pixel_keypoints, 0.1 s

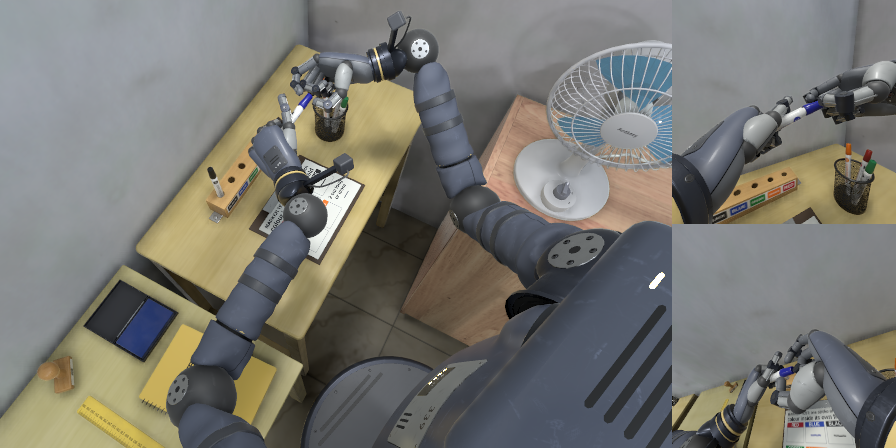R -57 -220 777, -62 78 -5, -76 -58 28, 14, tips 18 26 107, 17 66 108, 7 44 69, -10 41 60, -22 41 54. L -98 -184 840, 6 -47 88, 67 67 32, 0, tips 63 -95 82, 22 -42 64, 5 -47 63, -12 -44 55, -29 -45 53. Base. Camera 869, 4 -43 -90

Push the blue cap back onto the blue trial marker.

R508244488472327495460314493t500501500i500500500m500500505r500499504l501499503 L440382500t499501502i500498497m500499497r500499499l500500500 B500500500
